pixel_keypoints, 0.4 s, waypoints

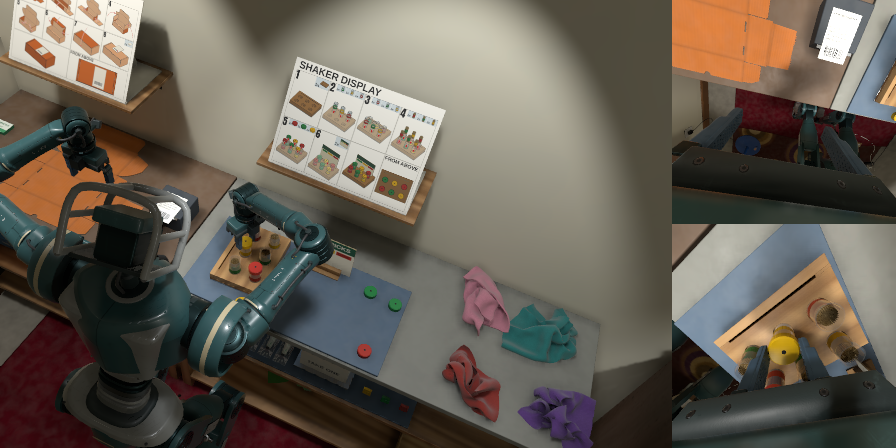R -277 52 1813, -12 63 77, 69 -50 52, 41. L -677 -124 1643, -12 63 77, 91 37 -16, 110. Base. Camera 1566, 12 -63 -77

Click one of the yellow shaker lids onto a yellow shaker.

R410489503401535501418517504 L248385500 B500500500
